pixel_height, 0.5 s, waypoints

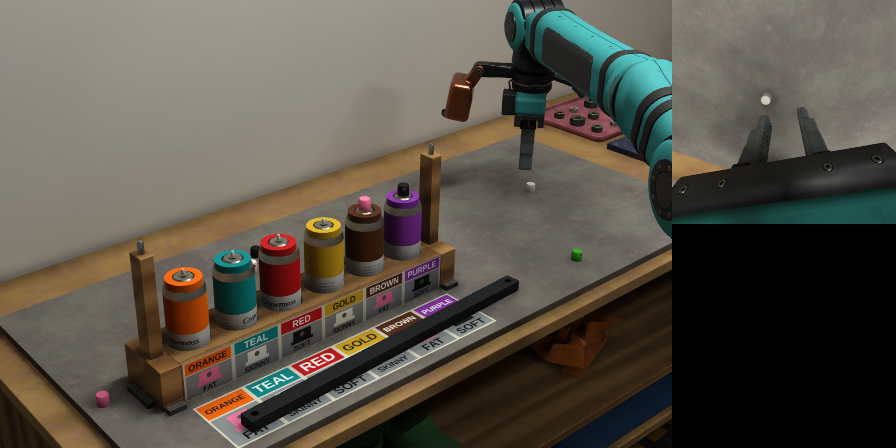R 311 654 1563, 0 100 -1, -19 -1 -98, 33. Base. Camera 738, 0 44 90, 100 1 0

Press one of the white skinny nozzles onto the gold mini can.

R532160069501500500500 B500500500
